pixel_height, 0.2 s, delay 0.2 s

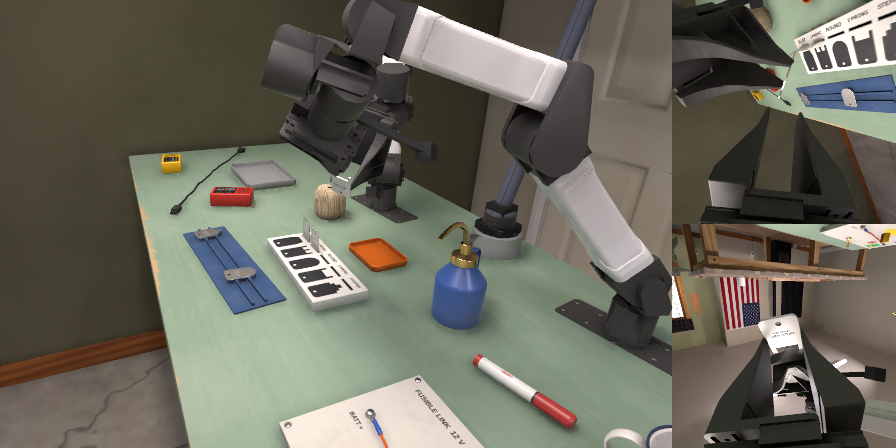R 21 235 713, -46 20 -87, 88 22 -42, 34. L 11 190 657, -25 60 76, -39 65 -65, 28. Camera 423, 1 40 92, 100 -3 0

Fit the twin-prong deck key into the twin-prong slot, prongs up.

R343179188500500500490 L344170215490497507500
